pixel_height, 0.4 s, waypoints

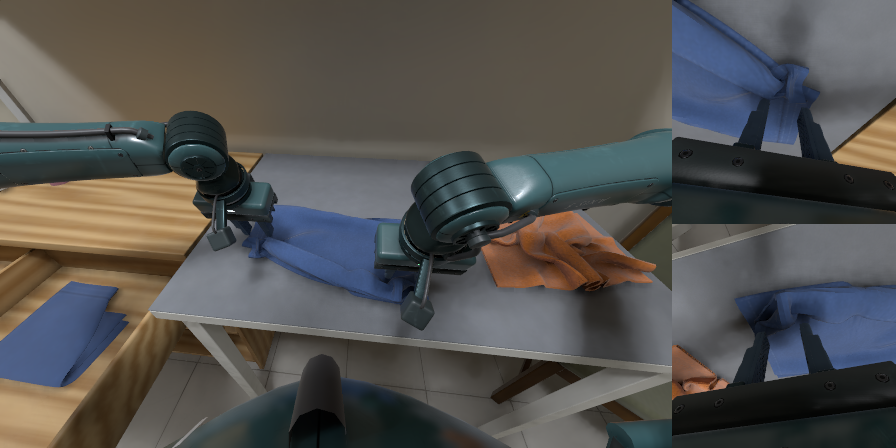R 110 311 237, 4 94 35, -99 0 10, 37. L -152 311 338, 4 94 34, -99 1 10, 34. Base. Head -3 41. Camera 538, 0 66 75, 100 0 0

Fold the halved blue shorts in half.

R419252273500500500506 L245210270500500501508
